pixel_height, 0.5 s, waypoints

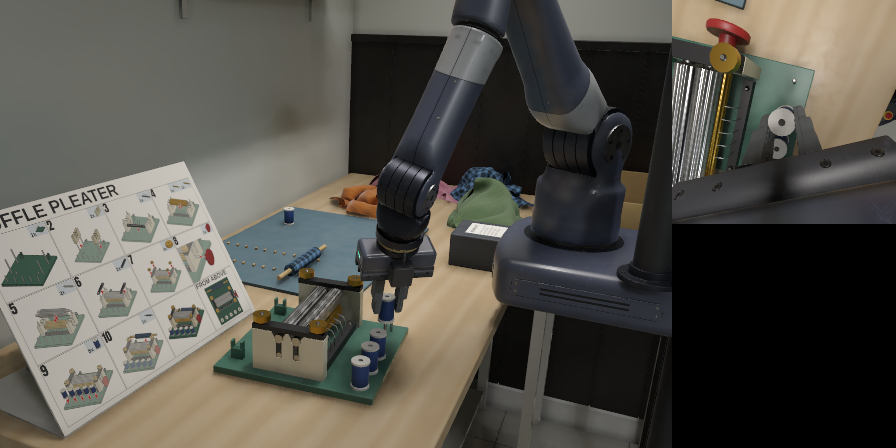R 90 424 908, -6 94 33, 98 -1 19, 24. Base. Camera 510, 1 31 95, 100 -2 0

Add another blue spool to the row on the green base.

R386310073500500500494 B500500500
